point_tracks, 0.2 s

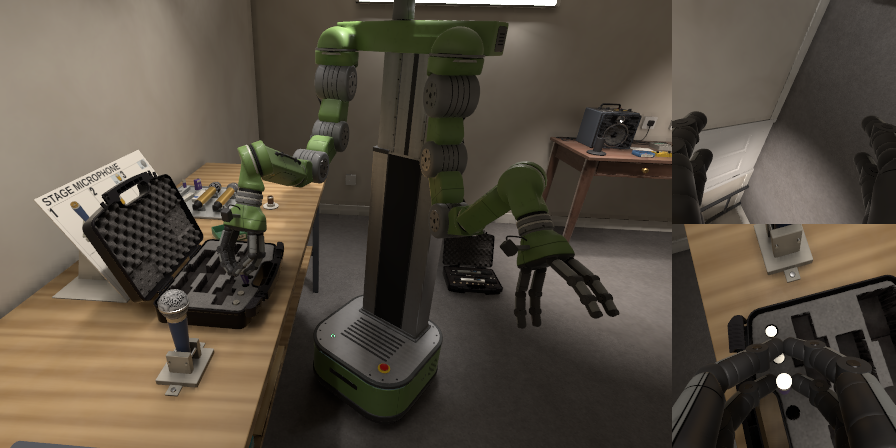R -226 104 867, -17 99 3, -94 -17 28, 0, tips 18 -7 146, 18 6 146, -18 13 147, -18 -13 147. L 391 158 652, 11 94 -33, -32 35 88, 126, tips 18 74 147, 18 -74 147, -18 -74 147, -18 74 147. Base. Camera 590, 3 -90 -44
0: (245.4, 216.6, 0.864)
1: (240.7, 268.9, 0.864)
2: (233.2, 267.1, 0.870)
3: (0.018, -0.007, 0.146)
4: (0.018, 0.006, 0.146)
5: (-0.018, 0.013, 0.147)
6: (-0.018, -0.013, 0.147)
10: (540.7, 247.8, 0.691)
11: (528.2, 319.5, 0.716)
12: (600.7, 308.1, 0.588)
13: (0.018, 0.074, 0.147)
14: (0.018, -0.074, 0.147)
15: (-0.018, -0.074, 0.147)
16: (-0.018, 0.074, 0.147)
base: (0.000, 0.000, 0.000)

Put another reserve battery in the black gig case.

0: (245.3, 217.0, 0.864)
1: (240.7, 269.3, 0.865)
2: (233.1, 267.5, 0.870)
3: (0.018, -0.005, 0.146)
4: (0.018, 0.003, 0.145)
5: (-0.018, 0.005, 0.145)
6: (-0.018, -0.006, 0.145)
10: (540.7, 247.9, 0.691)
11: (528.2, 319.6, 0.716)
12: (600.8, 308.2, 0.588)
